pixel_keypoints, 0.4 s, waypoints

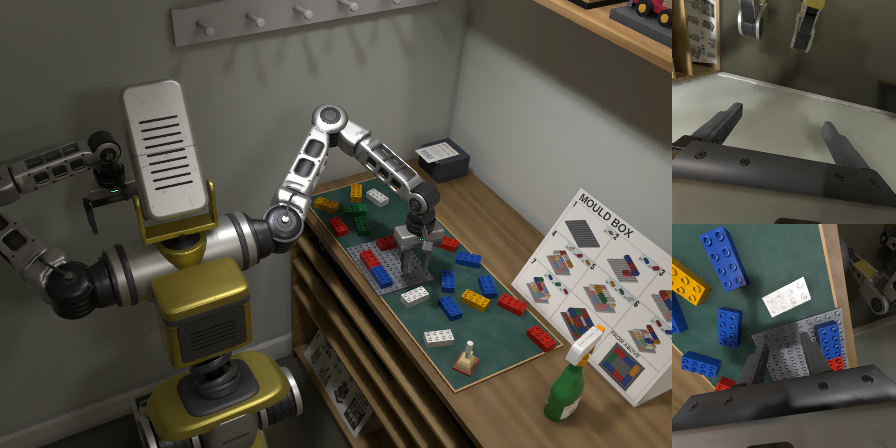R 196 104 1704, -3 78 63, -95 18 -26, 45. L -518 -6 1644, -3 78 63, -89 27 -38, 110. Base. Camera 1216, 3 -78 -63

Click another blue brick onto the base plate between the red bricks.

R646516494651570492626573497 L276434500 B500500500
